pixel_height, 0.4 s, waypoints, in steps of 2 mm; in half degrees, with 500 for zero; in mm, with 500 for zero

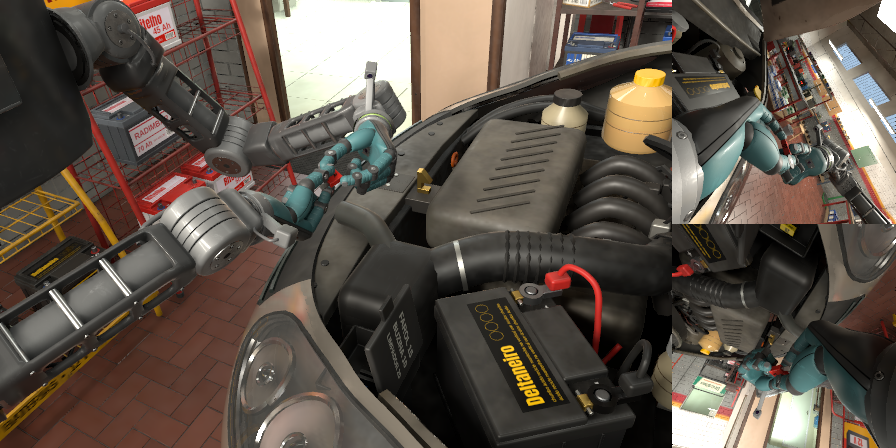R -49 378 641, 56 -26 78, 2 95 30, 0, tips 16 37 124, 17 56 125, 6 45 63, -10 43 56. L -38 375 654, -74 -6 -67, -65 -19 74, 13, tips 16 -30 124, 15 -73 125, 6 -44 74, -10 -40 66. Camera 1367, -6 58 81, 100 10 0

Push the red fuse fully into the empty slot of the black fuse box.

R327177494500500500501t502510497i501490496m500500500r500500500 L335169496500500500487t501482494i502520496m500500497r500500497
